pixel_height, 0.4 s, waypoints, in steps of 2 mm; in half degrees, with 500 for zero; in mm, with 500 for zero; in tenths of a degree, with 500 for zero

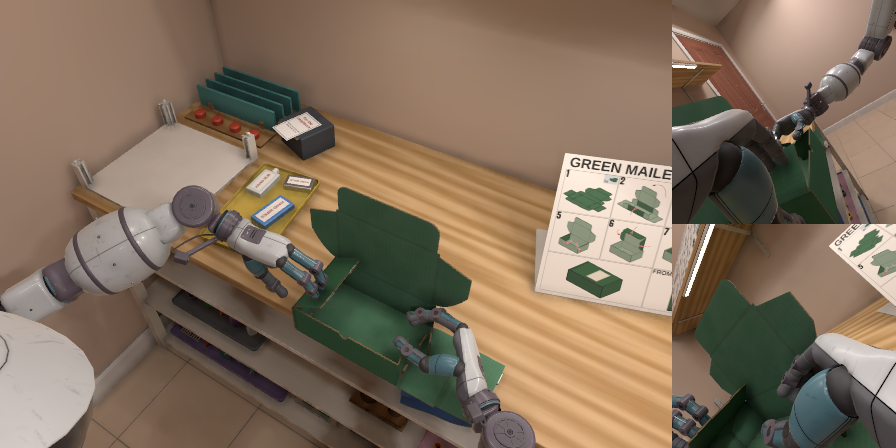R 102 892 566, -83 21 52, 49 -20 85, 36, tips 30 33 153, 30 88 155, 8 89 155. L -115 866 657, 45 87 -17, -80 48 35, 68, tips 22 -15 153, 30 -102 154, 6 -106 155. Base. Camera 1770, -3 72 69, 100 4 0

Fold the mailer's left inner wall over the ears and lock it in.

R409336433498500502504t491496500i500500500m498499500 L303294444504507507479t500496500i500506500m500508500 B500500500
